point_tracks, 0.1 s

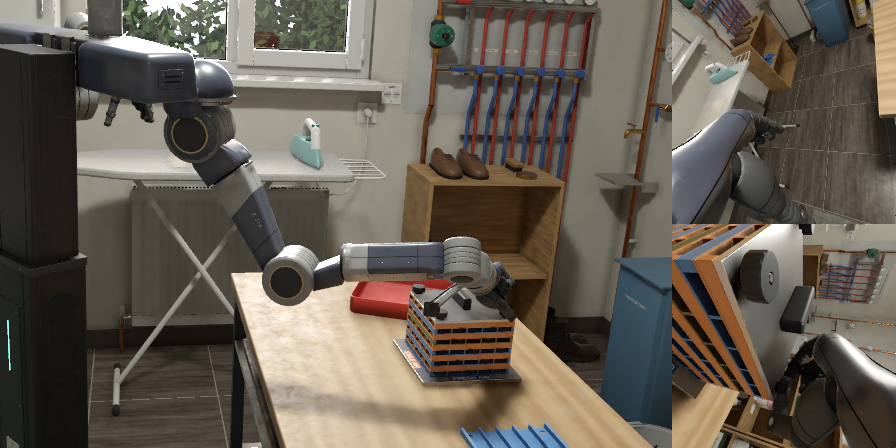R 332 171 1697, 71 63 32, -17 -29 94, 10, tips 18 30 106, 17 65 109, 6 45 63, -11 43 56, -22 42 51. L -490 -248 2114, -6 96 28, -67 16 -72, 96, tips 15 12 123, 21 -106 124, 4 -106 125, -13 -107 122, -28 -104 102. Base. Camera 746, 6 -96 -28
0: (467.7, 274.3, 1.659)
1: (512.1, 315.9, 1.683)
2: (506.7, 310.0, 1.711)
3: (0.018, 0.030, 0.106)
4: (0.017, 0.065, 0.109)
5: (0.006, 0.045, 0.063)
6: (-0.011, 0.043, 0.056)
7: (-0.022, 0.042, 0.051)
10: (128.3, 67.5, 2.081)
11: (107.4, 120.5, 2.072)
12: (148.5, 116.6, 2.156)
13: (0.015, 0.012, 0.123)
14: (0.021, -0.106, 0.124)
15: (0.004, -0.106, 0.125)
16: (-0.013, -0.107, 0.122)
17: (-0.028, -0.104, 0.102)
base: (0.000, 0.000, 0.000)

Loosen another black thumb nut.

0: (476.1, 271.5, 1.649)
1: (511.2, 315.7, 1.691)
2: (505.9, 311.8, 1.709)
3: (0.018, 0.053, 0.095)
4: (0.023, 0.038, 0.088)
5: (0.006, 0.044, 0.064)
6: (-0.011, 0.043, 0.055)
7: (-0.022, 0.042, 0.050)
10: (128.5, 67.6, 2.081)
11: (107.7, 120.5, 2.072)
12: (148.7, 116.6, 2.156)
